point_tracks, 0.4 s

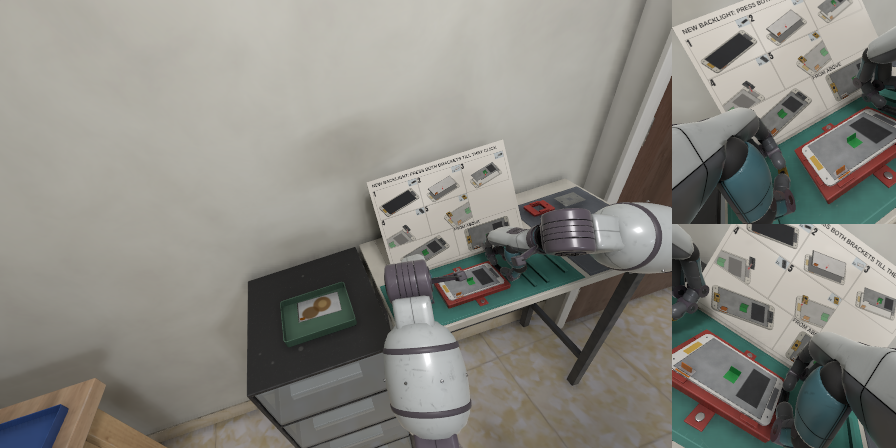R 443 118 832, 18 74 65, -27 -60 76, 8, tips 24 37 133, 27 76 136, 8 55 81. L 242 181 827, 41 67 62, 9 65 -76, 1, tips 24 -43 133, 27 -73 135, 9 -55 81. Camera 729, -21 -76 -61
0: (506.5, 235.1, 0.754)
1: (501.9, 270.4, 0.822)
2: (494.9, 263.1, 0.843)
3: (0.024, 0.037, 0.133)
4: (0.027, 0.076, 0.136)
5: (0.008, 0.055, 0.081)
10: (413.8, 263.8, 0.753)
11: (426.2, 293.3, 0.819)
12: (423.8, 287.0, 0.835)
13: (0.024, -0.043, 0.133)
14: (0.027, -0.073, 0.135)
15: (0.009, -0.055, 0.081)

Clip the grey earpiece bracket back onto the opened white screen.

0: (500.2, 238.2, 0.756)
1: (495.3, 272.0, 0.826)
2: (490.9, 266.6, 0.842)
3: (0.024, 0.041, 0.132)
4: (0.027, 0.072, 0.134)
10: (407.7, 264.9, 0.752)
11: (424.9, 292.9, 0.815)
12: (422.8, 286.8, 0.830)
13: (0.025, -0.045, 0.131)
14: (0.028, -0.071, 0.134)
15: (0.009, -0.055, 0.080)
